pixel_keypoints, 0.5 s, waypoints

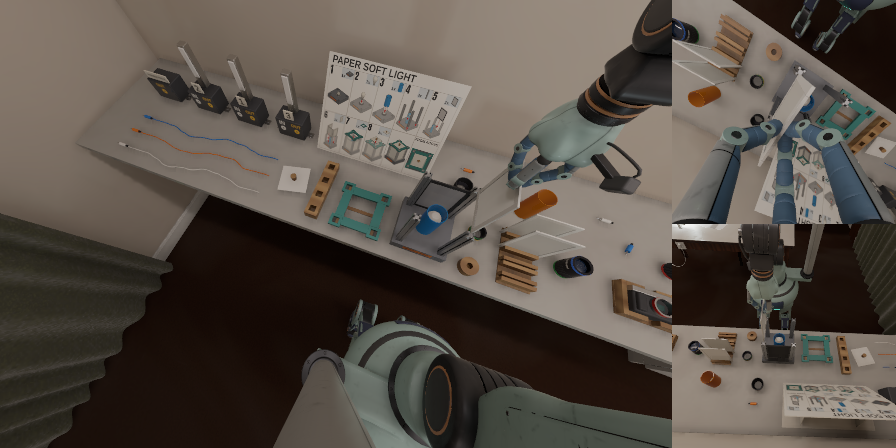R 337 -83 413, 6 39 92, -94 -30 19, 1, tips 0 -10 147, 6 5 146, -6 5 146. Base. Camera 702, 0 -36 -93

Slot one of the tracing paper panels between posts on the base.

R733365532680438525672435522t500511494i489492493m512492492 B500500500
